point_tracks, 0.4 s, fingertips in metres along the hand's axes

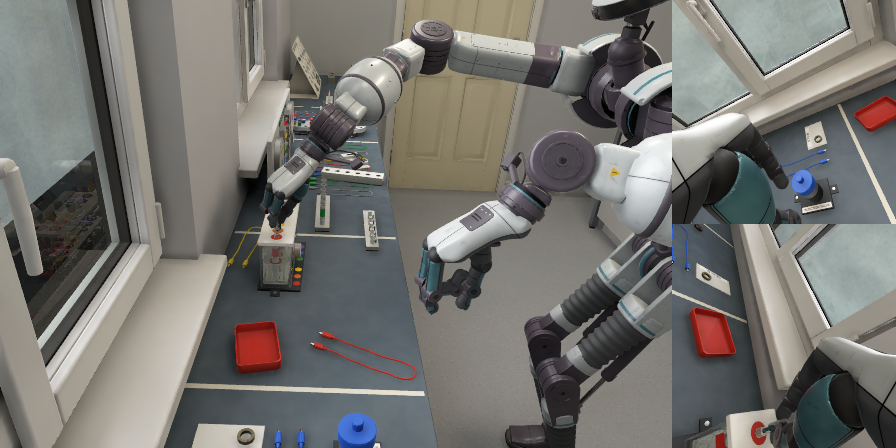R -139 -13 1238, -32 75 57, -65 27 -72, 0, tips 21 44 153, 24 71 155, 9 55 83. L 169 115 787, -4 88 47, 96 -9 26, 15, tips 22 -34 153, 23 -83 155, 9 -54 93. Base. Camera 777, 4 -88 -48
0: (290.1, 176.8, 1.170)
1: (279.2, 216.6, 1.245)
2: (273.1, 218.7, 1.231)
3 thumb: (0.021, 0.044, 0.153)
4 index: (0.024, 0.071, 0.155)
5 middle: (0.009, 0.055, 0.083)
10: (459.9, 229.6, 0.730)
11: (457.8, 297.9, 0.791)
12: (437.1, 301.0, 0.782)
13 thumb: (0.022, -0.034, 0.153)
14 index: (0.023, -0.083, 0.155)
15 middle: (0.009, -0.054, 0.093)
base: (0.000, 0.000, 0.000)

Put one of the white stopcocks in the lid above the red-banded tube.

0: (290.1, 180.5, 1.174)
1: (279.2, 219.9, 1.250)
2: (273.1, 222.1, 1.236)
3 thumb: (0.022, 0.049, 0.152)
4 index: (0.025, 0.066, 0.153)
5 middle: (0.009, 0.055, 0.084)
10: (460.0, 229.5, 0.730)
11: (457.9, 297.9, 0.791)
12: (437.2, 300.9, 0.782)
13 thumb: (0.021, -0.033, 0.153)
